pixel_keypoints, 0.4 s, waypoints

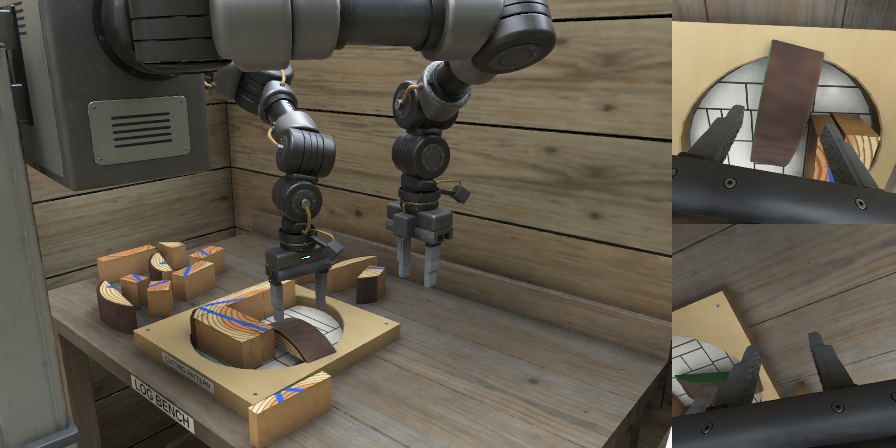R 140 87 1005, 2 96 29, 62 22 -75, 50. L -65 154 1064, 1 96 29, -81 18 -55, 79. Base. Camera 556, -1 -96 -29

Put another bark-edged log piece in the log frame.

R581473500565564501595582501 L463571514441673513486650513 B500500500
